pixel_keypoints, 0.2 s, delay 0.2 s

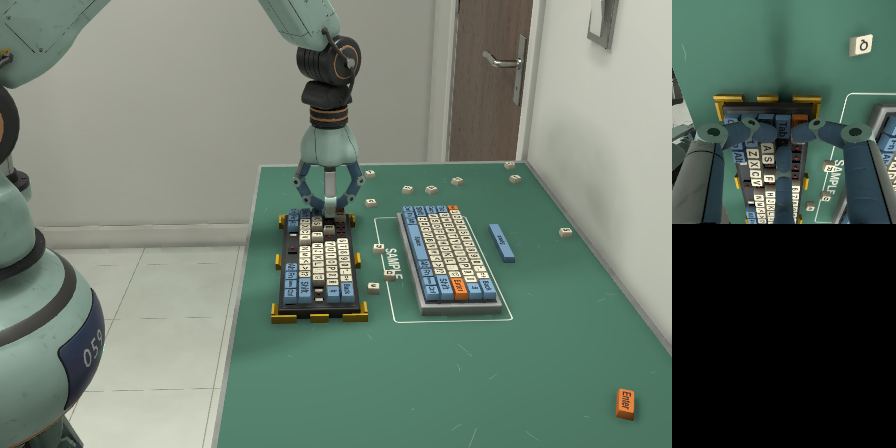R -11 -22 1190, 0 90 43, 89 20 -41, 19, tips 0 -17 133, 15 9 133, -15 9 132. Base. Camera 540, 0 -90 -43

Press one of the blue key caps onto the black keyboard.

R491374505485474502498478507t500507500i493496500m506497500 B500500500
